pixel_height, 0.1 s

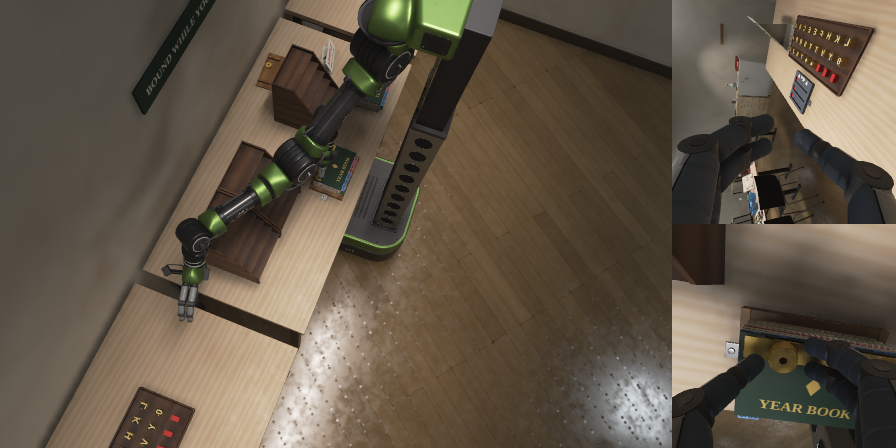R 73 1636 821, 0 100 1, 11 -1 99, 34, tips 0 -26 145, 12 25 147, -12 25 147. L -305 1423 250, -12 37 -92, -1 93 38, 18, tips 0 18 146, 12 -17 147, -12 -17 147. Base. Camera 1723, 7 94 35, 100 -7 0

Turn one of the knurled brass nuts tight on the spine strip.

R321168088499430501501t500500500i500500500m500500500 L187313300500500500499t500500500i500500500m500500500 B500500500
